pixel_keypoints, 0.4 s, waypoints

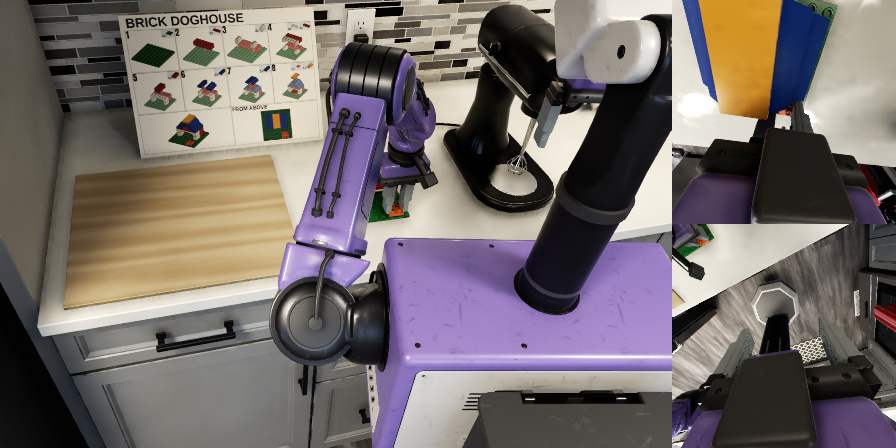R 361 -131 847, -7 72 69, 100 2 7, 94. L 123 -40 1160, -6 72 69, 97 -13 22, 25. Base. Camera 795, 7 -72 -69

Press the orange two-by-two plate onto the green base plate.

R768261500 L565405507561474504552475508 B500500499
